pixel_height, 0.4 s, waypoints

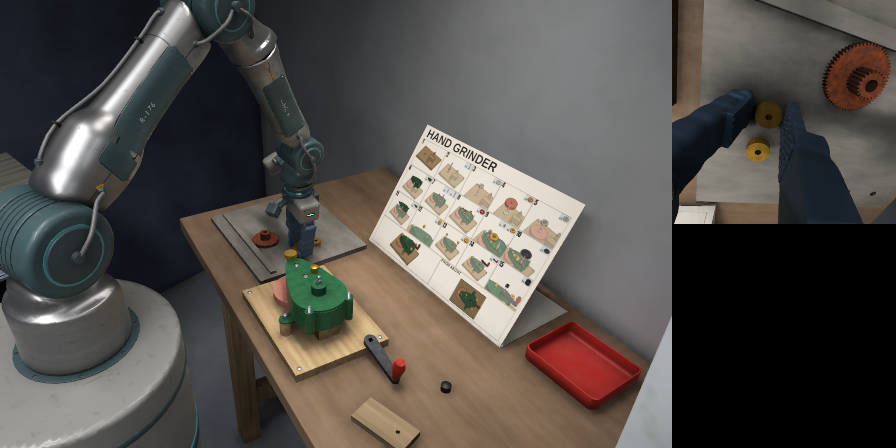R -86 734 1079, -7 99 12, -49 -14 86, 30. Base. Camera 759, 0 54 84, 100 -1 0

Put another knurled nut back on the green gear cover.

R296242025500500500500 B500500500
